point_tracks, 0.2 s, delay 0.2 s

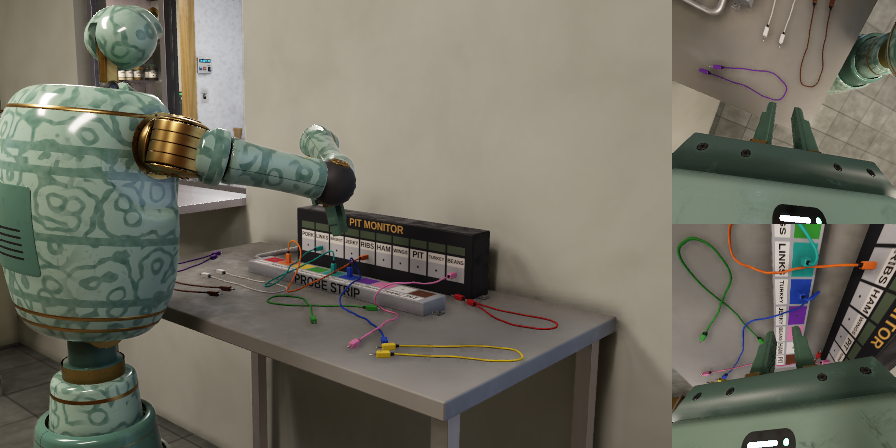R 9 13 1799, 23 96 15, 48 -25 84, 23. L -512 -129 2017, 25 97 2, -52 15 -84, 23. Base. Camera 1311, 0 -98 -18
0: (327.0, 179.5, 1.780)
1: (334.3, 230.7, 1.781)
2: (342.9, 226.1, 1.817)
10: (132.1, 131.2, 2.015)
11: (137.7, 175.5, 1.999)
12: (149.4, 174.0, 2.035)
base: (0.000, 0.000, 0.000)

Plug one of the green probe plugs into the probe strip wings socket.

0: (324.3, 183.0, 1.757)
1: (332.8, 234.6, 1.746)
2: (337.0, 232.0, 1.787)
10: (132.1, 131.2, 2.015)
11: (137.6, 175.5, 1.999)
12: (149.4, 174.0, 2.035)
